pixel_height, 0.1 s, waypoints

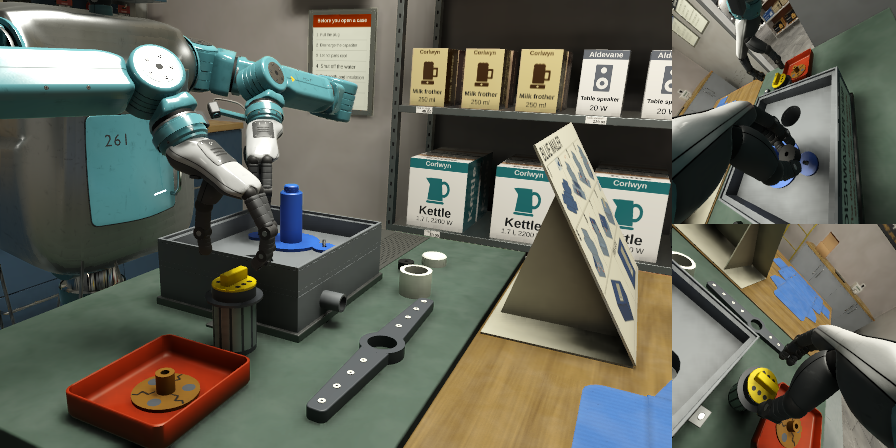R -120 216 659, 0 100 0, 89 0 -46, 68, tips 15 5 124, 23 88 126, 6 88 125. L -122 218 920, 0 100 1, -21 -1 98, 20, tips 15 -29 124, 24 -63 125, 6 -65 125. Base. Camera 348, 1 26 96, 100 -3 0

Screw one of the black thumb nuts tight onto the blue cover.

R232250131500498500500t500500500i500500500m500500500 L258209118500500500485t501488497i499506498m500505498 B500500500
